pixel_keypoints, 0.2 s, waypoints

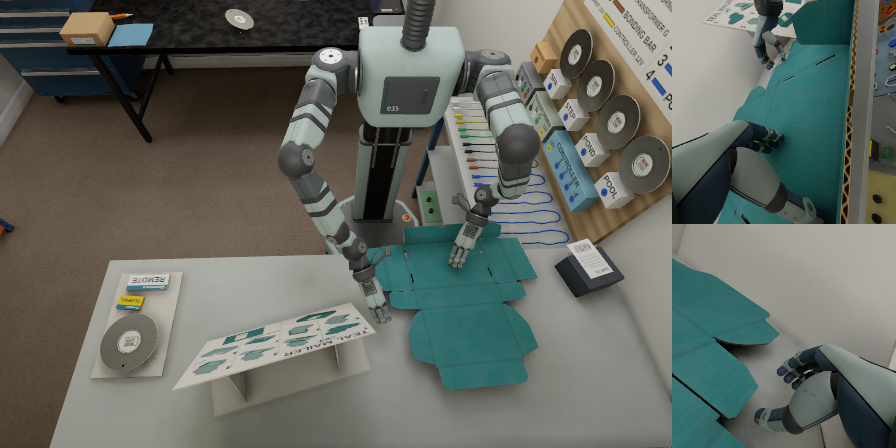R 141 246 994, 38 68 63, 12 64 -76, 44, tips 13 11 105, 18 68 105, 4 68 105, -10 68 102. L 387 92 1103, 3 66 75, 54 -64 55, 81, tips 12 11 103, 18 -89 104, 3 -90 105, -11 -90 102. Base. Camera 1874, 0 -50 -86

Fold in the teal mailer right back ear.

R535592503545612506551643500t500500500i500500500m500500500r500500500 L629506507625528505614559505t500499500i500500500m500500500 B500500500
